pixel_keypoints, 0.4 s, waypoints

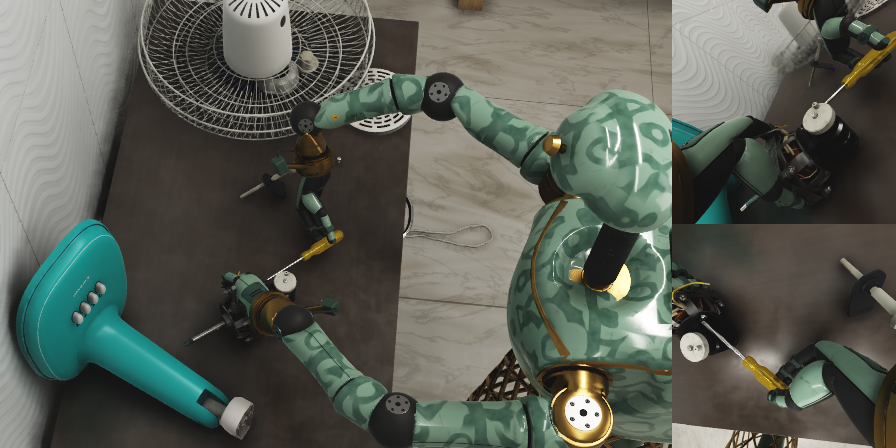R -15 25 1801, 42 90 -9, -35 25 90, 11, tips 11 26 105, 16 49 106, 3 50 105. L -134 127 1735, -15 39 91, 60 77 -23, 71, tips 3 0 103, 19 -84 106, 4 -81 105. Camera 1615, 3 -50 -86

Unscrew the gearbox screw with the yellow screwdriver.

R458421500491519502487524497t502517495i500486494m500496499 L421583502428651503400594501t512452490i498531502m500517499
